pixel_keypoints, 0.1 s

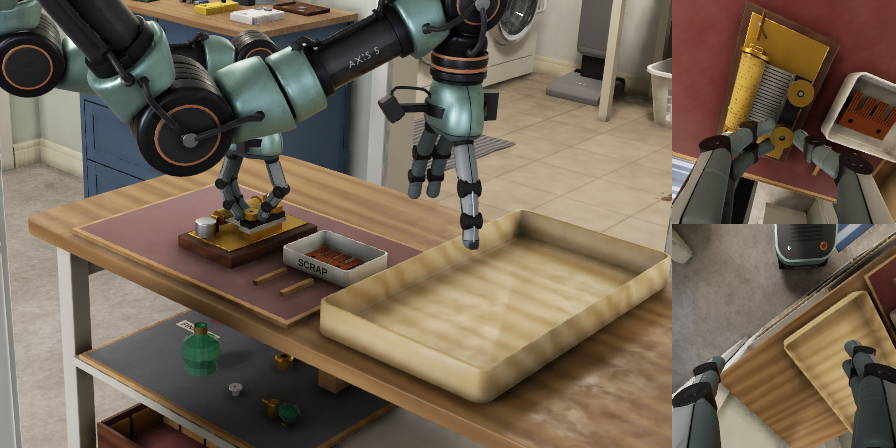R 121 -17 1230, -4 93 38, -26 -37 89, 126, tips 0 -75 146, 12 74 147, -12 74 147. L -126 -22 1695, -4 93 38, 92 19 -36, 17, tips 0 17 145, 12 -17 147, -12 -17 146. Base. Camera 693, 4 -93 -37

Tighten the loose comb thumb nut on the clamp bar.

R618319500 L417365500420481499412474500t500491497i500509497m500508498 B500500500
